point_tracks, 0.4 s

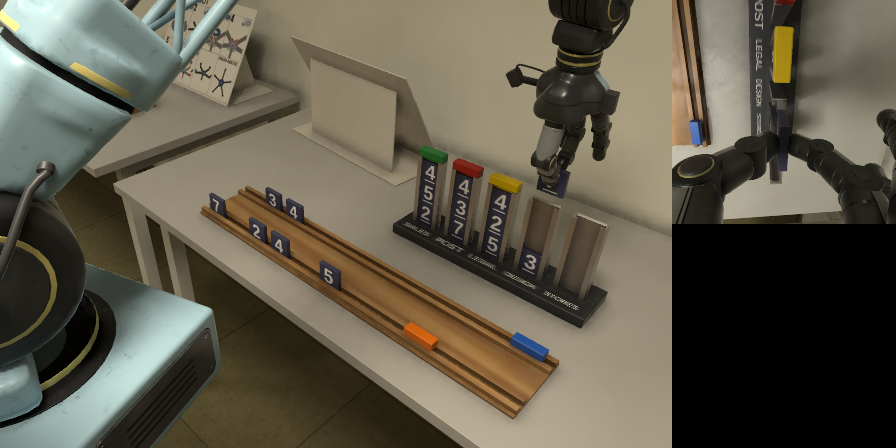R 357 -89 909, 8 77 63, 69 -50 52, 2, tips 0 -15 174, 30 95 176, 0 11 176, -30 94 177. Camera 678, 0 -83 -56
0: (568.8, 100.6, 0.833)
1: (551.5, 171.0, 0.903)
2: (558.2, 164.9, 0.915)
3: (0.000, -0.015, 0.174)
4: (0.030, 0.095, 0.176)
5: (0.000, 0.011, 0.176)
6: (-0.030, 0.094, 0.177)

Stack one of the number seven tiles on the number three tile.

0: (566.9, 104.0, 0.840)
1: (550.4, 173.8, 0.909)
2: (556.3, 168.5, 0.920)
3: (0.000, 0.006, 0.164)
4: (0.030, 0.096, 0.176)
5: (0.000, -0.020, 0.158)
